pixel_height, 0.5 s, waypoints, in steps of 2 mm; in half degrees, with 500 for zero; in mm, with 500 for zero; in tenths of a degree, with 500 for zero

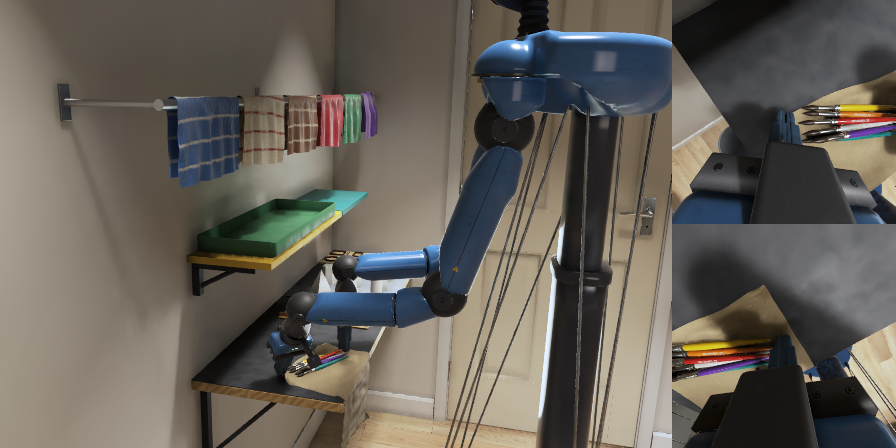R 34 691 1540, -1 100 0, 68 0 74, 0. L -127 678 1377, -27 86 43, 85 0 53, 2. Base. Camera 1468, 0 22 98, 100 -2 0

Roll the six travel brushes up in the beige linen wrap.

R344342392 L280367395500500500499
